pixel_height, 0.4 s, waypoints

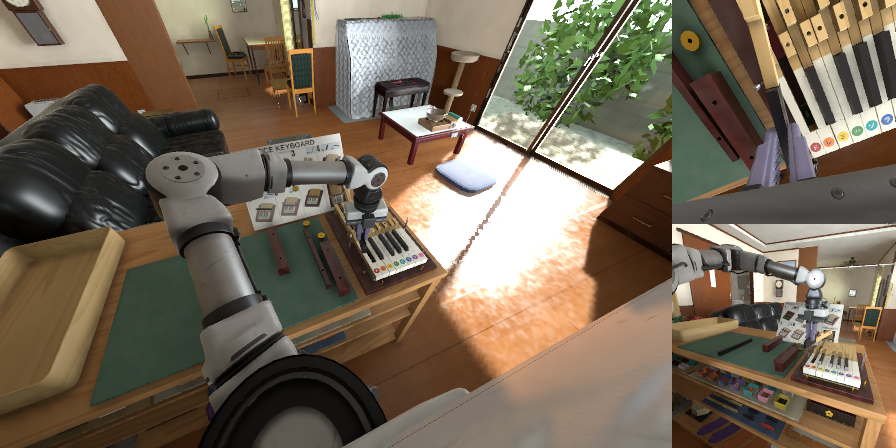R 79 516 450, -1 100 0, 99 1 16, 10. Base. Camera 661, 0 72 69, 100 0 0

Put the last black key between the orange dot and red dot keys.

R369241111500477499490 B500500500
